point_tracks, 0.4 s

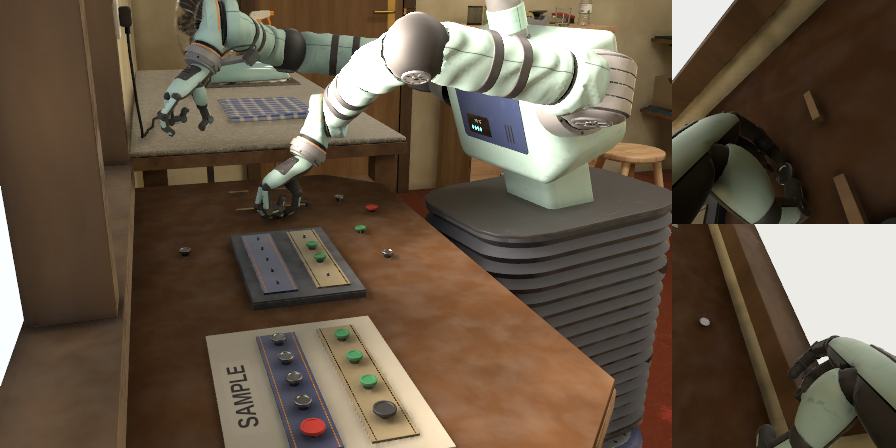R -252 -154 1140, 0 94 34, -65 25 -72, 34, tips 12 8 93, 13 71 94, 6 36 62. L -101 -9 1188, 0 94 34, 84 -18 51, 8, tips 15 -24 91, 15 -52 92, 6 -37 62. Base. Camera 406, 0 -94 -34
0: (181.3, 60.1, 1.100)
1: (198.9, 130.0, 1.159)
2: (173.4, 134.9, 1.121)
3: (0.012, 0.008, 0.093)
4: (0.013, 0.071, 0.094)
5: (0.006, 0.036, 0.062)
10: (276.0, 151.9, 1.147)
11: (284.8, 216.8, 1.195)
12: (270.9, 219.6, 1.181)
13: (0.015, -0.024, 0.091)
14: (0.015, -0.052, 0.092)
15: (0.006, -0.037, 0.062)
base: (0.000, 0.000, 0.000)

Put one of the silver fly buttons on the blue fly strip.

0: (181.2, 60.1, 1.100)
1: (199.0, 130.0, 1.160)
2: (173.4, 135.0, 1.121)
3: (0.012, 0.007, 0.093)
4: (0.012, 0.072, 0.094)
5: (0.006, 0.036, 0.063)
10: (275.6, 149.6, 1.145)
11: (283.4, 214.9, 1.192)
12: (271.6, 217.2, 1.180)
13: (0.014, -0.027, 0.089)
14: (0.015, -0.049, 0.090)
15: (0.006, -0.037, 0.058)
